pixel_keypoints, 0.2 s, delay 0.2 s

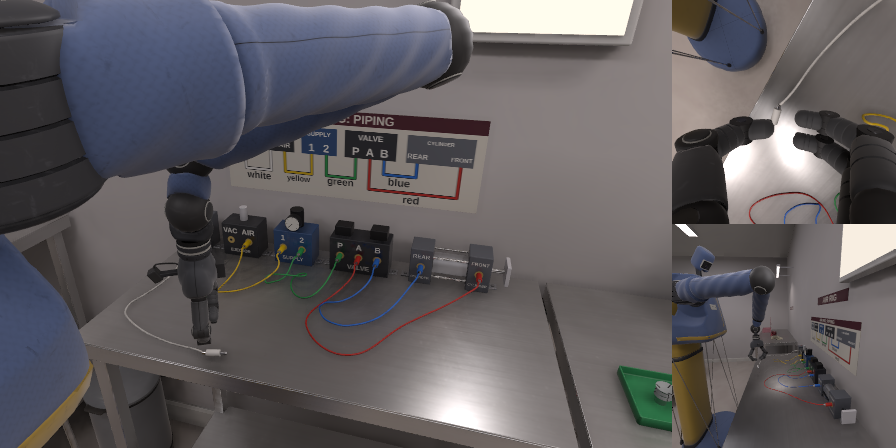R -260 209 897, -3 88 47, -22 -46 86, 22, tips 0 -23 159, 15 22 160, -15 22 160. Base. Camera 636, 1 -90 -43

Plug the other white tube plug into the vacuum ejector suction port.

R365601512371688503372664510t500500500i500500500m500500500 B500500500
